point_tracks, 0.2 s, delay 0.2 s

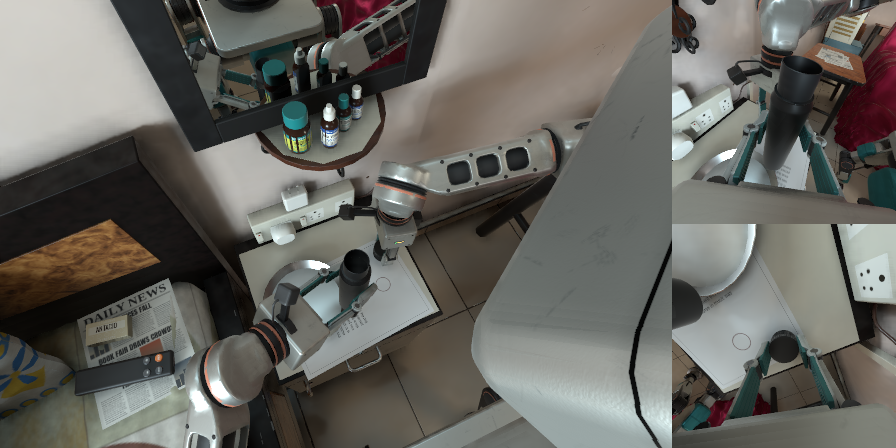R 107 53 850, 1 43 90, -17 -89 43, 45. L 32 98 671, 67 -37 65, 68 66 -32, 50. Camera 816, 0 -43 -90
0: (390.2, 223.7, 0.741)
1: (386.9, 260.9, 0.836)
2: (380.3, 233.9, 0.863)
10: (303.6, 315.6, 0.594)
11: (367.6, 294.0, 0.660)
12: (339.7, 265.3, 0.683)

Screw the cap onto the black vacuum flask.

0: (391.4, 222.5, 0.731)
1: (387.5, 258.2, 0.827)
2: (381.7, 235.1, 0.851)
10: (303.5, 315.7, 0.593)
11: (365.6, 291.9, 0.661)
12: (341.5, 267.2, 0.680)
